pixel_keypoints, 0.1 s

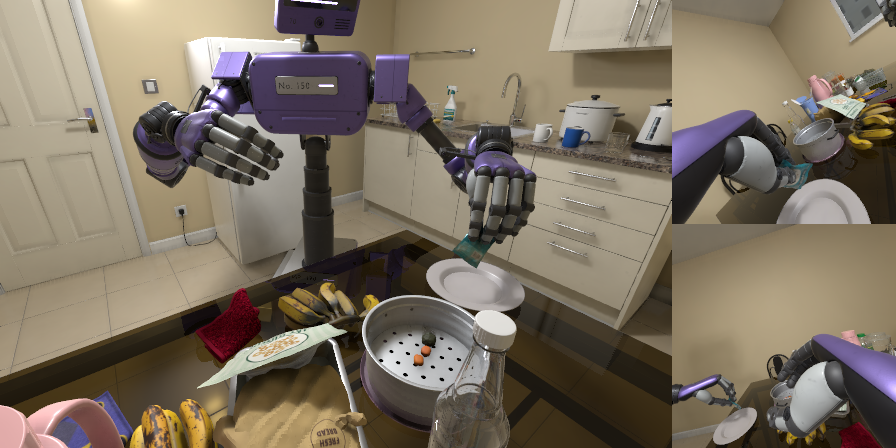R -158 -158 784, 88 44 21, 21 4 -98, 60, tips 26 39 217, 37 125 219, 7 125 219, -22 126 213, -49 129 191. L 346 20 794, -21 97 -8, 19 12 97, 0, tips 26 -68 219, 38 -93 221, 7 -88 220, -22 -88 213, -49 -91 191. Camera 1272, 0 -91 -42

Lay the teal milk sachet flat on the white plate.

R387364500434404496434396505t500500500i500500500m500500500l500500500 L644460510643532507644531508t502480493i498512495m501505498l500500500
